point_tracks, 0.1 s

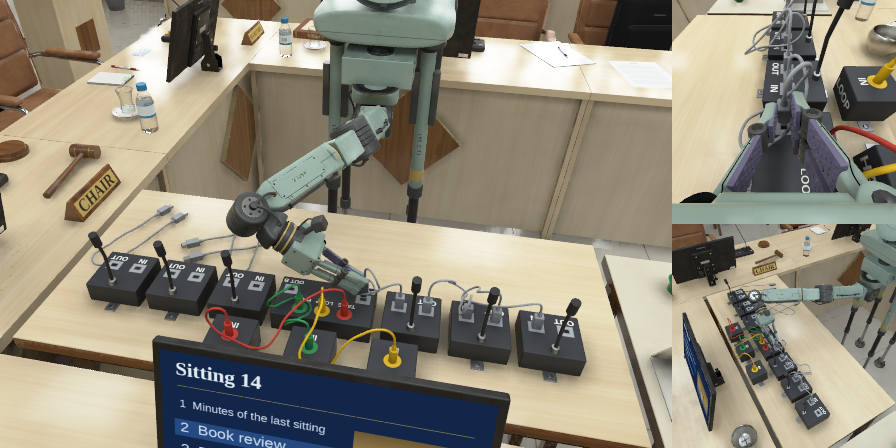R 39 108 1077, 84 51 17, -19 58 -79, 14. Base. Camera 827, 1 -80 -60
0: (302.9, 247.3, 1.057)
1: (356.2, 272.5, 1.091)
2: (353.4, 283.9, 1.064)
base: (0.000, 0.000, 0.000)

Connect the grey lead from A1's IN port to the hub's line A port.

0: (303.6, 248.3, 1.059)
1: (355.4, 276.7, 1.088)
2: (353.7, 283.4, 1.072)
